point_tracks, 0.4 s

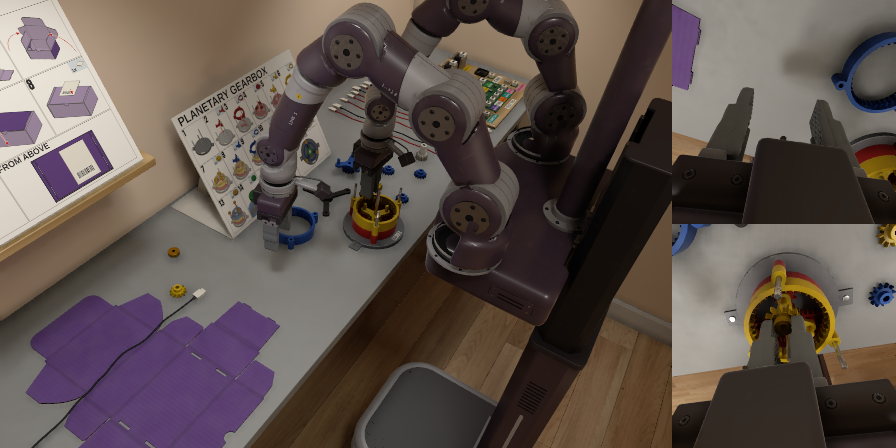R 77 -81 1343, -6 74 67, 55 -53 64, 15. L -120 21 1207, -7 73 68, 31 -63 71, 56. Base. Camera 948, 7 -74 -67
0: (374.2, 144.5, 1.263)
1: (364.6, 191.7, 1.332)
2: (372.5, 184.1, 1.354)
10: (276.9, 188.2, 1.126)
11: (283.7, 221.6, 1.234)
12: (269.8, 245.3, 1.180)
base: (0.000, 0.000, 0.000)

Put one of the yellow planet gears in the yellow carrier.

0: (373.8, 148.6, 1.269)
1: (364.7, 194.5, 1.341)
2: (371.2, 188.3, 1.359)
10: (226.2, 216.0, 1.087)
11: (235.1, 247.9, 1.195)
12: (222.4, 274.3, 1.140)
